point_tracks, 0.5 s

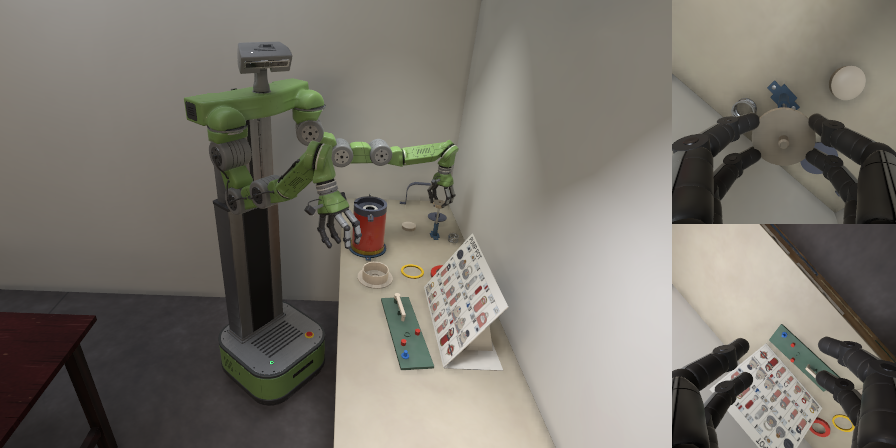R 19 51 1248, 27 94 21, -64 2 77, 64, tips 19 -40 146, 18 40 146, -18 40 146, -18 -40 146. L 489 -105 2032, -2 87 49, -69 -37 62, 44, tips 19 30 146, 18 -31 147, -18 -30 146, -18 30 146. Base. Camera 1086, 2 -87 -49
0: (330.2, 201.2, 1.223)
1: (351.3, 240.9, 1.216)
2: (332.3, 240.5, 1.280)
3: (0.019, -0.040, 0.146)
4: (0.018, 0.040, 0.146)
5: (-0.018, 0.040, 0.146)
6: (-0.018, -0.040, 0.146)
10: (442.5, 177.1, 1.972)
11: (433.1, 198.3, 2.052)
12: (444.7, 202.9, 2.012)
13: (0.019, 0.030, 0.146)
14: (0.018, -0.031, 0.147)
15: (-0.018, -0.030, 0.146)
16: (-0.018, 0.030, 0.146)
base: (0.000, 0.000, 0.000)

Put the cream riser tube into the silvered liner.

0: (330.1, 201.2, 1.223)
1: (351.3, 240.9, 1.216)
2: (332.2, 240.5, 1.280)
6: (-0.018, -0.041, 0.146)
10: (444.3, 166.8, 1.947)
11: (436.1, 189.2, 2.022)
12: (445.1, 192.7, 1.991)
13: (0.019, 0.013, 0.141)
14: (0.018, -0.006, 0.139)
15: (-0.018, -0.005, 0.139)
16: (-0.018, 0.006, 0.139)
